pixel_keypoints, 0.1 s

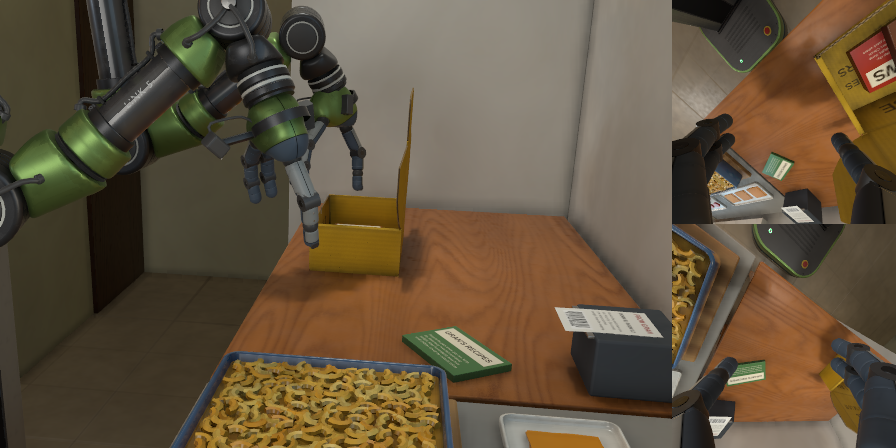R -61 -16 861, 5 81 58, -54 -47 70, 102, tips 0 -60 145, 12 59 147, -12 59 147. L -10 -75 1160, -4 100 0, 75 4 66, 108, tips 0 62 147, 12 -63 147, -12 -62 147. Base. Camera 419, 3 -96 -26

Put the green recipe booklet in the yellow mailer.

R440348500476516498425445502t500500500i500500500m500500500 L515343455539461458479455462t500496500i500503500m500504500 B500500500
